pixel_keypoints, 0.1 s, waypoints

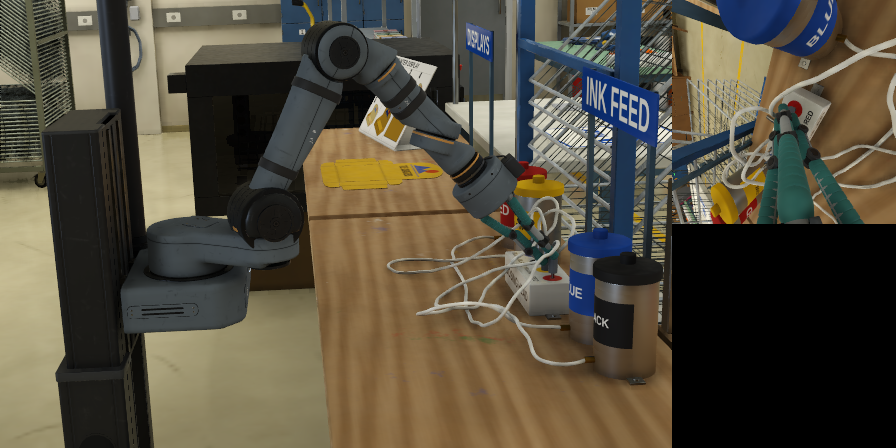R 373 52 1830, 69 69 22, -31 56 -77, 11. Base. Camera 636, -3 -97 -25

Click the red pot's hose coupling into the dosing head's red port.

R665473500709540498707550503 B500501500
